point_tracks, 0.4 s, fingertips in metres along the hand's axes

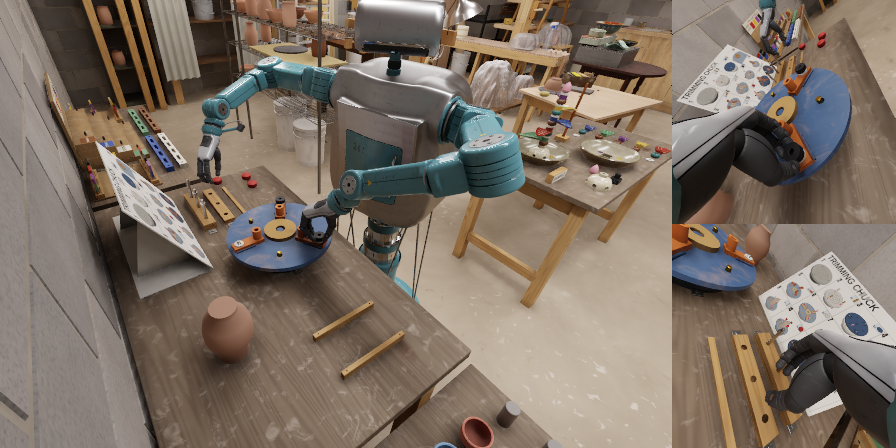R -420 -163 1163, -3 79 61, -30 58 -76, 35, tips 15 22 124, 24 72 125, 6 71 126. L -47 33 918, -3 79 62, 94 23 -25, 18, tips 16 -30 123, 24 -67 125, 6 -58 124. Base. Camera 706, 3 -79 -61
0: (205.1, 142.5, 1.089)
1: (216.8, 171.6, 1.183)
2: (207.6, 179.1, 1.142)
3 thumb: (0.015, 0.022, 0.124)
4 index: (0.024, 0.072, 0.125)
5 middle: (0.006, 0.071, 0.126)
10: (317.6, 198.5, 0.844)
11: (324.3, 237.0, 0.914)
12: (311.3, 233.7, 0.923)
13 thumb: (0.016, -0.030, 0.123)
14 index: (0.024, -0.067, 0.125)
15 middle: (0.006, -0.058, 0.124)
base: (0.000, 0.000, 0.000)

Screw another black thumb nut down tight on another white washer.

0: (205.0, 142.4, 1.089)
1: (216.8, 171.5, 1.183)
2: (207.5, 179.0, 1.142)
3 thumb: (0.015, 0.021, 0.124)
10: (317.2, 198.1, 0.843)
11: (320.6, 236.8, 0.912)
12: (314.4, 233.1, 0.923)
13 thumb: (0.017, -0.051, 0.116)
14 index: (0.022, -0.053, 0.121)
15 middle: (0.005, -0.049, 0.120)
